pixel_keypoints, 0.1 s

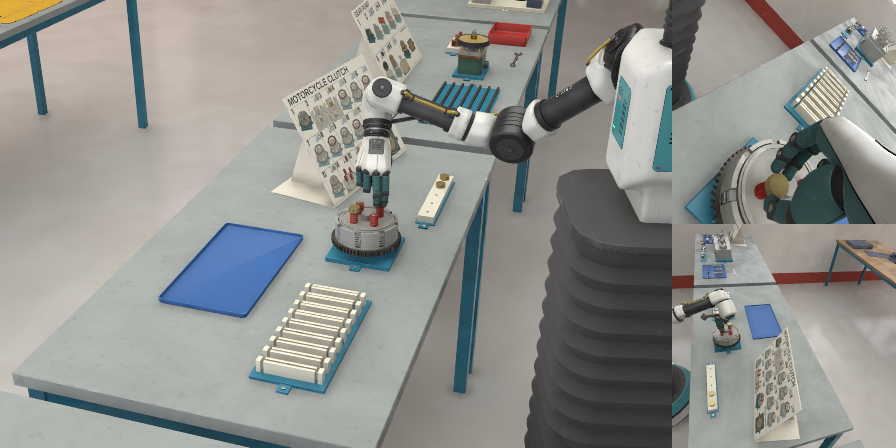R 100 -58 2090, -1 88 47, -9 46 -88, 21, tips 16 26 124, 24 62 125, 7 62 126, -10 40 66, -22 39 59. Base. Camera 1054, 1 -88 -47

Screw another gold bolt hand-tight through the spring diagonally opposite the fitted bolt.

R545388500546457498541466502t499500500i500496500m500501498r500500500l500500500 B500500500
